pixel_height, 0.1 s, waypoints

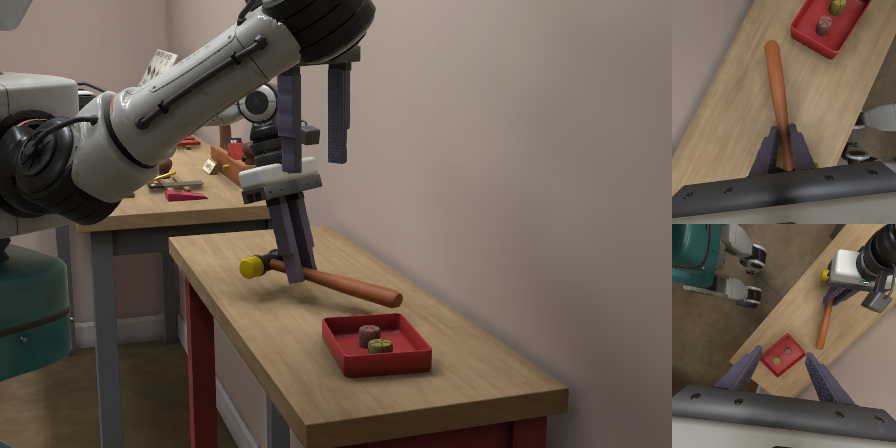R -26 197 1241, 0 100 0, 61 0 79, 80. L -51 399 1431, 22 96 -17, -61 0 -79, 21. Base. Camera 442, 0 22 98, 100 0 0

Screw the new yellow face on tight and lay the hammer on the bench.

R313157245500498500500 L302287018500500500479 B500500500
